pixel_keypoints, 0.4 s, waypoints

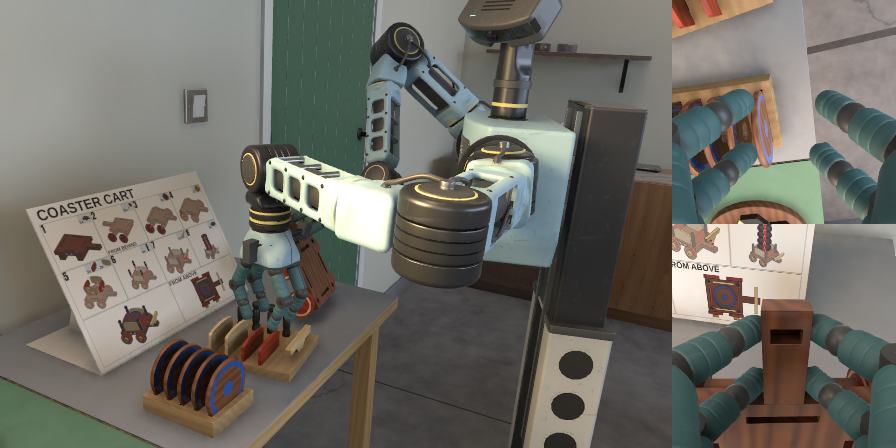R -90 7 1192, -82 41 39, 30 -26 92, 19, tips 18 -16 130, 19 19 130, -19 18 131, -19 -18 130. L -102 132 844, -5 96 28, 81 21 -55, 34, tips 18 25 131, 19 -25 131, -19 -25 131, -19 25 131. Base. Camera 533, 5 -96 -28

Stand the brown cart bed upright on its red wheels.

R489476511447524518451520506t500524488i500459472m500462476r500541471 L433517500t500501500i500500500m500500500r500500500 B500500500
